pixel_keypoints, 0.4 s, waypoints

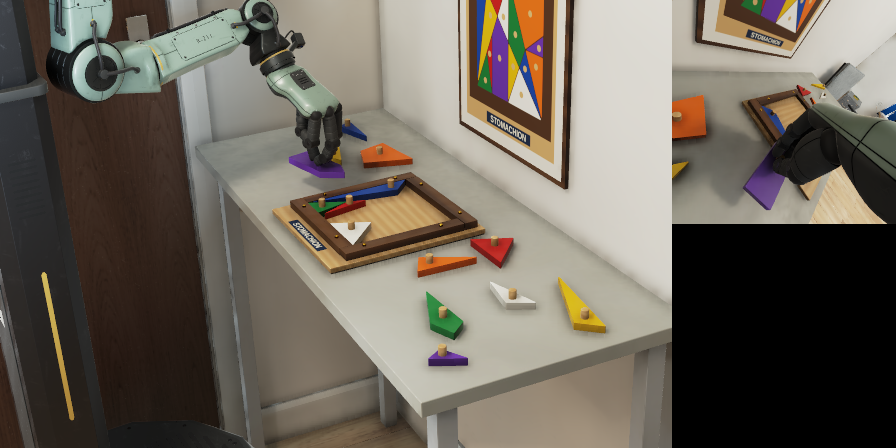R -31 -128 2028, 4 90 44, 75 26 -61, 1, tips 20 46 148, 31 65 150, 8 66 150, -13 50 70. Base. Camera 834, -6 -90 -43

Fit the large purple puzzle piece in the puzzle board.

R511305486510399484518400488t501508498i499497499m500496498r499501498
